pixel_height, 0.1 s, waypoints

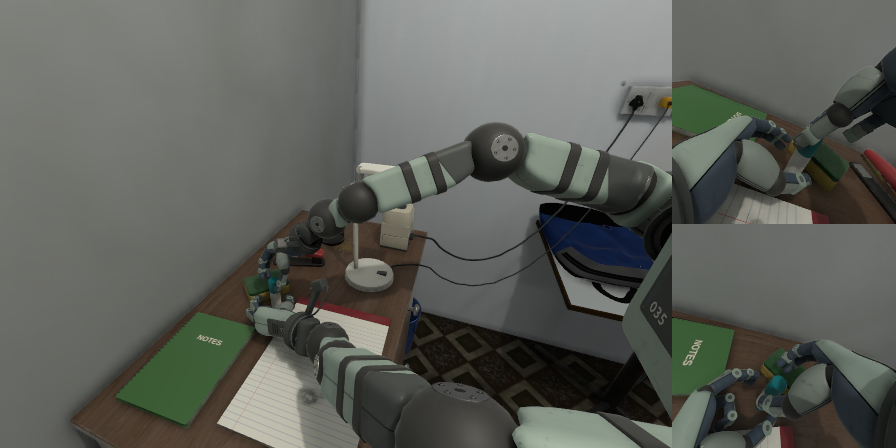R -136 413 508, -28 93 -25, -63 1 78, 43, tips 14 11 104, 20 67 105, 5 67 105, -8 34 53. L -134 455 493, -13 32 94, 99 -2 15, 46, tips 13 -9 105, 20 -68 105, 5 -67 105, -9 -34 53. Camera 497, 0 48 88, 100 0 0

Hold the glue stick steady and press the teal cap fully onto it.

R277268105499500500509t499496500i499504500m501504500r500499502 L274304061499500500507t500502500i500496500m500496500r500500502
